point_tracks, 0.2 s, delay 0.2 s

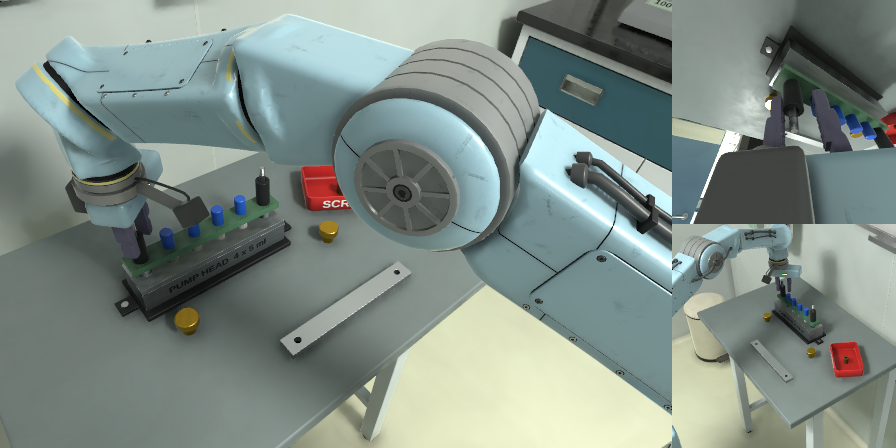R -240 24 552, -8 72 69, 9 -69 72, 29. Camera 527, 8 -72 -69
0: (104.2, 161.6, 0.469)
1: (122.7, 259.1, 0.534)
2: (139.2, 229.4, 0.569)

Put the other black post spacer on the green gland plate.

0: (100.7, 157.0, 0.462)
1: (119.8, 256.3, 0.527)
2: (136.7, 226.4, 0.562)
